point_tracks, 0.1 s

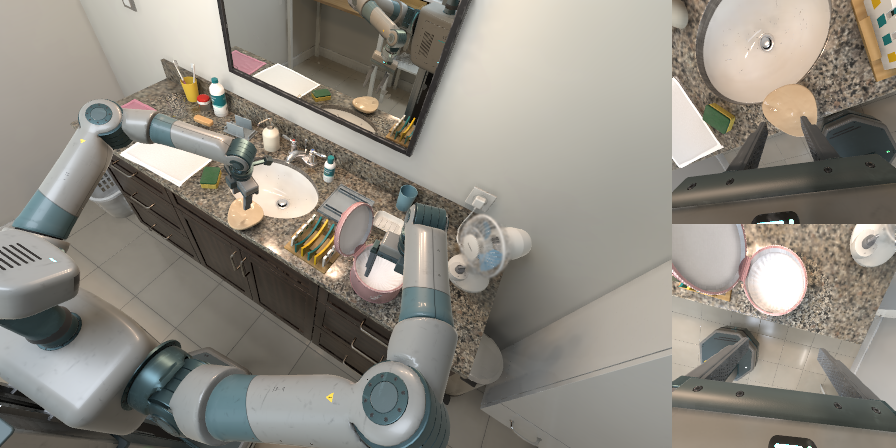R 148 153 823, -11 60 79, 89 41 -19, 128. L -329 -88 1099, -26 40 88, 58 79 -19, 61. Base. Camera 984, 10 -60 -80
0: (404.7, 258.4, 0.728)
1: (365.9, 269.5, 0.837)
2: (418.5, 294.6, 0.810)
10: (240.4, 179.7, 0.993)
11: (246.8, 206.8, 1.091)
12: (234.5, 188.6, 1.107)
base: (0.000, 0.000, 0.000)

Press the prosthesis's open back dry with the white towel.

0: (404.8, 258.6, 0.728)
1: (366.0, 269.6, 0.837)
2: (418.6, 294.7, 0.809)
10: (222.8, 167.0, 1.012)
11: (232.2, 195.9, 1.108)
12: (218.0, 178.6, 1.124)
